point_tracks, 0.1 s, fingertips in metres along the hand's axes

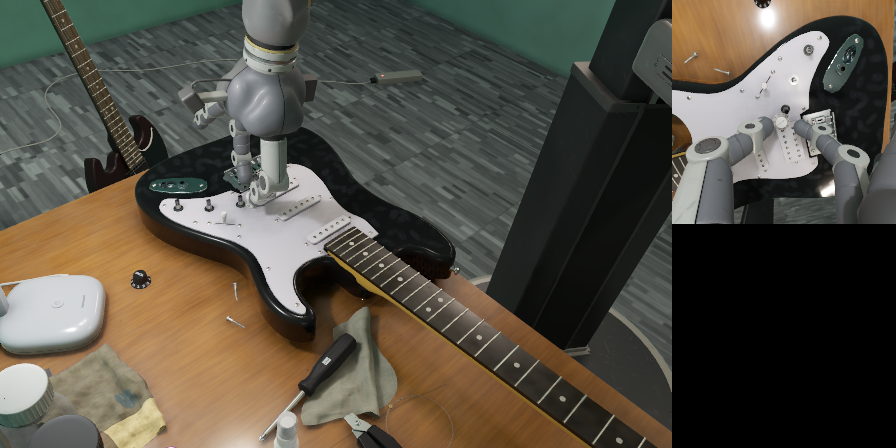R -112 -58 786, -21 72 67, -45 -67 59, 24, tips 0 -25 176, 30 125 157, 0 22 178, -30 125 157. Camera 1345, 8 -73 -68
0: (262.2, 102.0, 0.706)
1: (257.2, 189.6, 0.773)
2: (245.1, 168.9, 0.799)
3 thumb: (0.000, -0.025, 0.176)
4 index: (0.030, 0.125, 0.157)
5 middle: (0.000, 0.022, 0.178)
6 ring: (-0.030, 0.125, 0.157)

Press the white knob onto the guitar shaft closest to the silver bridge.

0: (262.7, 106.9, 0.709)
1: (257.8, 193.4, 0.776)
2: (245.8, 172.5, 0.802)
6 ring: (-0.030, 0.125, 0.156)
